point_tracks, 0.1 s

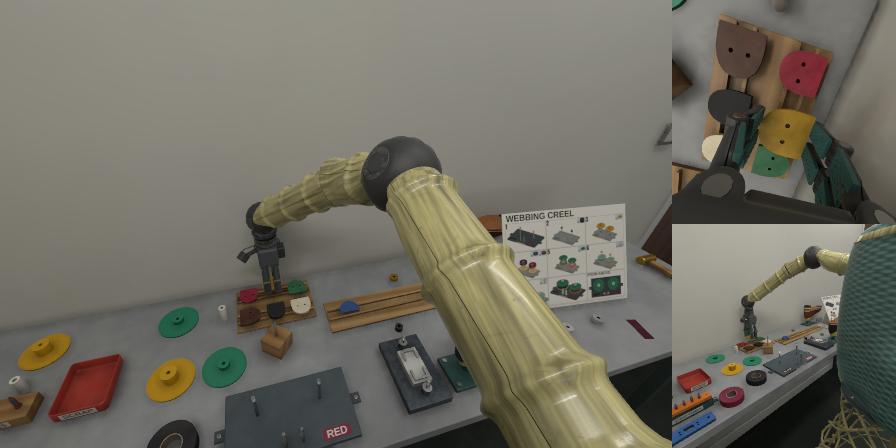R -200 176 960, 0 84 54, -28 -52 81, 59. Base. Camera 736, 0 -84 -54
0: (266.2, 249.0, 0.895)
1: (272.2, 288.5, 0.928)
2: (269.4, 271.4, 0.992)
base: (0.000, 0.000, 0.000)

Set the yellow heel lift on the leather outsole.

0: (267.6, 248.6, 0.890)
1: (273.2, 287.1, 0.927)
2: (271.1, 272.1, 0.984)
